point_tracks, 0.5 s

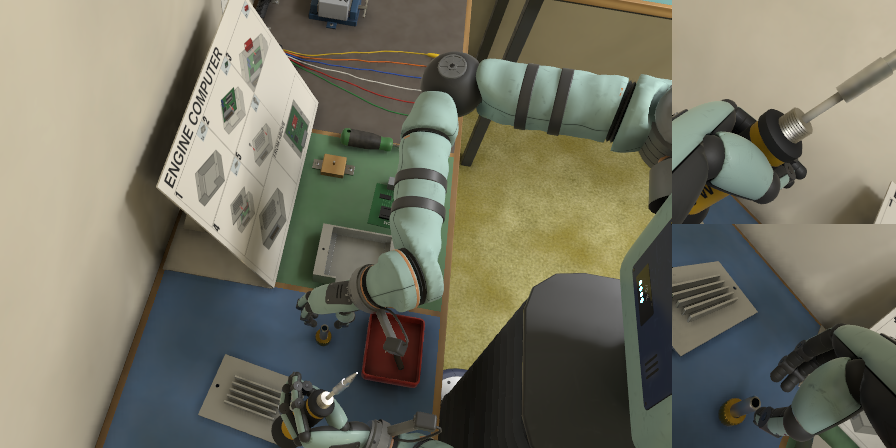R -15 147 904, -6 50 86, -98 -18 3, 25, tips 12 20 104, 18 58 105, 4 58 105. L -53 197 751, -51 -81 28, 82 -36 45, 0, tips 12 -40 100, 17 -35 102, 3 -37 102. Base. Camera 1736, 6 -50 -86
0: (329.2, 288.2, 0.800)
1: (339.5, 323.2, 0.903)
2: (310.2, 317.6, 0.905)
3: (0.012, 0.020, 0.104)
4: (0.018, 0.058, 0.105)
5: (0.004, 0.058, 0.105)
10: (342.4, 468.5, 0.717)
11: (299.6, 376.1, 0.755)
12: (286.0, 383.7, 0.746)
13: (0.012, -0.040, 0.100)
14: (0.017, -0.035, 0.102)
15: (0.003, -0.037, 0.102)
base: (0.000, 0.000, 0.000)

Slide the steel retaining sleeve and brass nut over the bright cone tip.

0: (328.8, 287.6, 0.802)
1: (339.1, 322.6, 0.905)
2: (309.9, 316.9, 0.906)
3: (0.012, 0.021, 0.104)
10: (341.8, 467.2, 0.718)
11: (299.1, 375.0, 0.757)
12: (285.5, 382.6, 0.748)
13: (0.026, -0.069, 0.080)
14: (0.014, -0.009, 0.082)
15: (0.005, -0.028, 0.096)
